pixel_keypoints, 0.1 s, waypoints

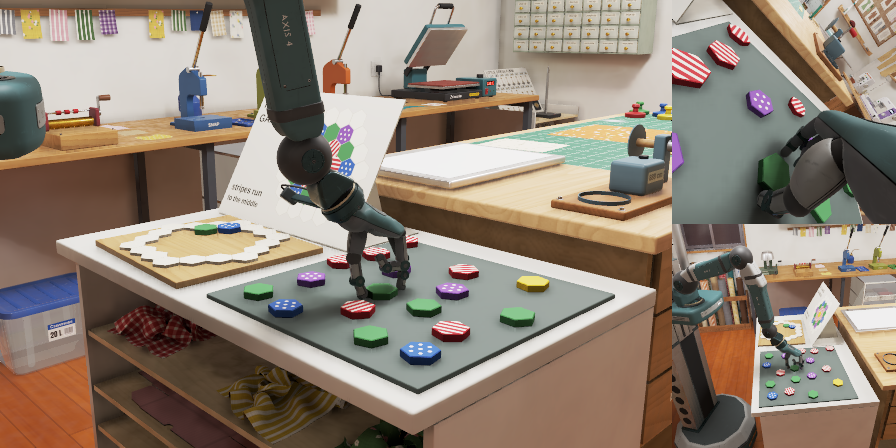R 68 92 1121, 8 98 19, 88 -16 44, 33, tips 15 14 124, 15 80 126, 7 44 74. Base. Camera 399, -1 -97 -25

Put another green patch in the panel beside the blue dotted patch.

R538472499531594501558585499t500505500i500495500m500500500 B500500500
